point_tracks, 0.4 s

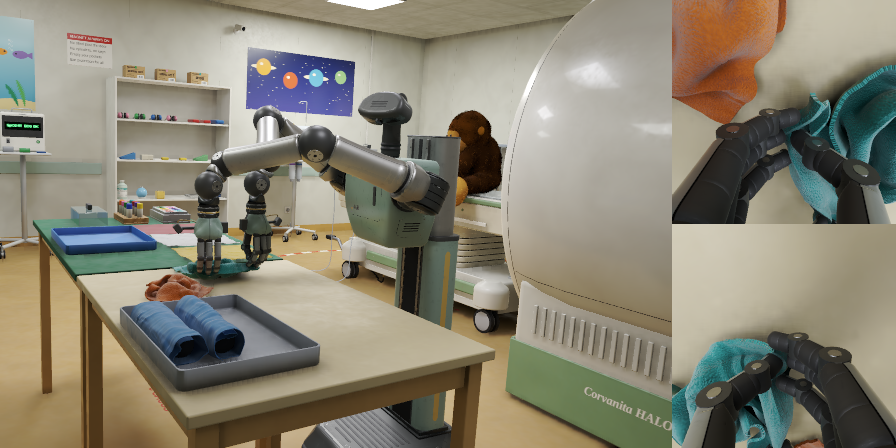R -244 112 1765, -5 99 14, 75 13 -64, 2, tips 0 -10 144, 23 -5 144, 0 9 148, -23 -2 144. L -360 124 1659, -4 99 15, -30 -16 94, 3, tips 0 15 144, 23 5 144, 0 -6 147, -23 3 145. Base. Camera 1233, 5 -99 -15
0: (254.8, 220.8, 1.748)
1: (251.2, 259.8, 1.772)
2: (256.0, 261.1, 1.758)
3: (0.000, -0.010, 0.144)
4: (0.023, -0.005, 0.144)
5: (0.000, 0.009, 0.148)
6: (-0.023, -0.002, 0.144)
10: (207.4, 225.0, 1.641)
11: (206.7, 266.2, 1.670)
12: (207.5, 268.1, 1.648)
13: (0.000, 0.015, 0.144)
14: (0.023, 0.005, 0.144)
15: (0.000, -0.006, 0.147)
16: (-0.023, 0.003, 0.145)
base: (0.000, 0.000, 0.000)

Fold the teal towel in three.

0: (255.1, 214.7, 1.748)
1: (251.6, 253.8, 1.771)
2: (256.1, 254.9, 1.759)
3: (0.000, 0.003, 0.138)
4: (0.023, -0.007, 0.143)
5: (0.000, -0.003, 0.143)
6: (-0.023, -0.003, 0.144)
10: (208.4, 218.9, 1.636)
11: (206.9, 260.4, 1.663)
12: (208.8, 261.9, 1.645)
13: (0.000, 0.002, 0.139)
14: (0.023, 0.007, 0.143)
15: (0.000, 0.004, 0.143)
16: (-0.023, 0.007, 0.143)
